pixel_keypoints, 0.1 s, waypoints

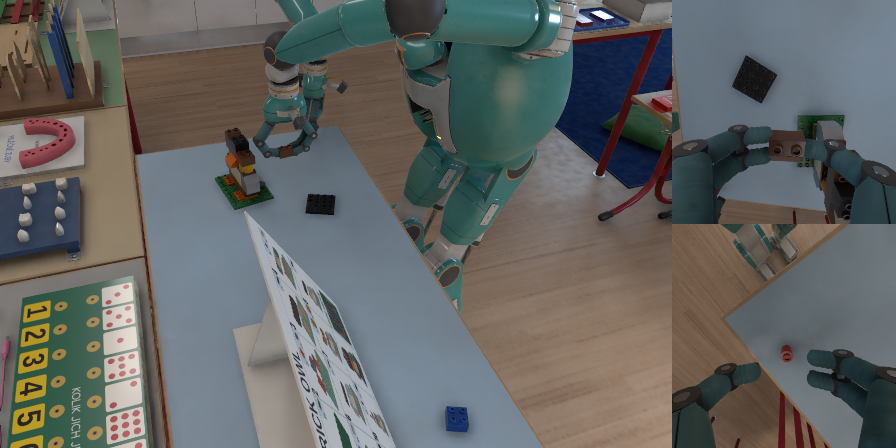R -56 -261 1471, -4 76 65, -22 63 -74, 44, tips 0 -31 129, 12 30 130, -12 30 130. L -108 -151 1219, -3 75 66, -91 26 -34, 26, tips 0 24 129, 12 -19 130, -12 -19 130. Base. Camera 804, 3 -76 -65

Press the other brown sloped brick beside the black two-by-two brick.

R478286500480339502475360498t500500500i500501500m500501500 L410303485407381488420376485t500483492i500514494m500514494 B500500500
